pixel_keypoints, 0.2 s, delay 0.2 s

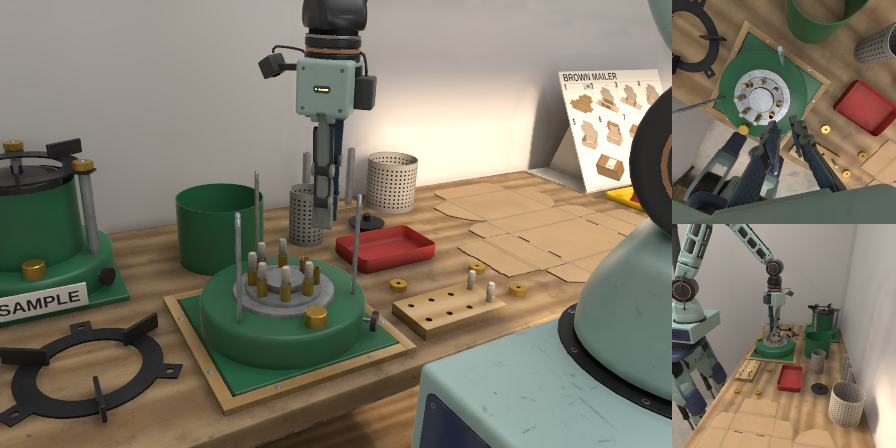R -13 -20 676, -5 93 37, 20 -35 91, 22. Base. Camera 398, 5 -92 -39

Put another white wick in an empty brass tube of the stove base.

R542343615530477613540464605 B500500500
